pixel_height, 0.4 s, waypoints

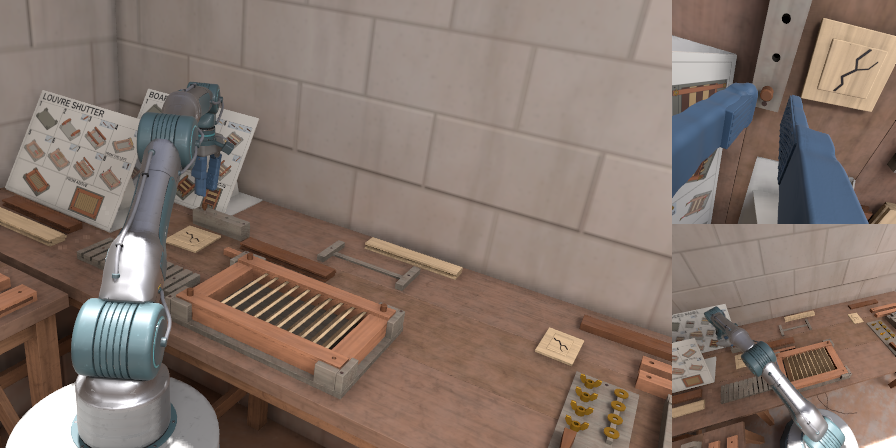R -291 656 1566, 0 100 -1, -51 -1 -86, 24. Base. Camera 761, 4 42 91, 99 -10 0

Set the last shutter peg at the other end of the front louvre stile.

R201193091501500500500 B500500500
